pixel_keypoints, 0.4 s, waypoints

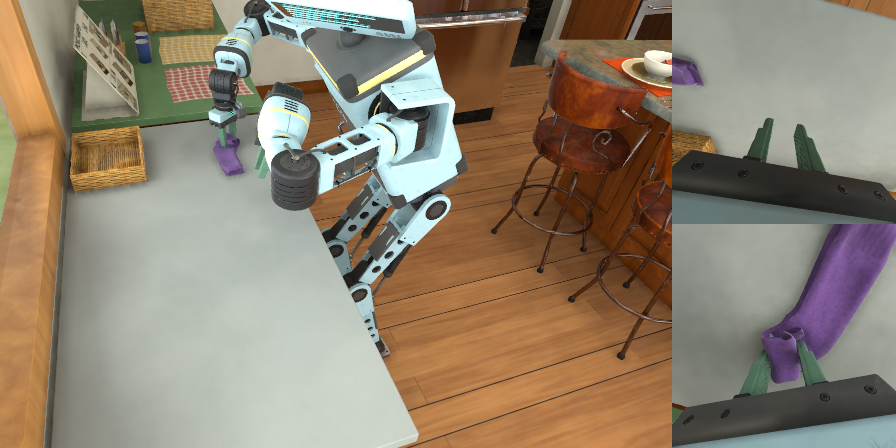R -361 -283 1701, -6 76 65, -51 54 -67, 36. L -200 -145 1346, -37 76 53, 31 64 -71, 30. Base. Camera 1741, 5 -75 -65

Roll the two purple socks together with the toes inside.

R381331484395365492387378501 L438359500 B500500500
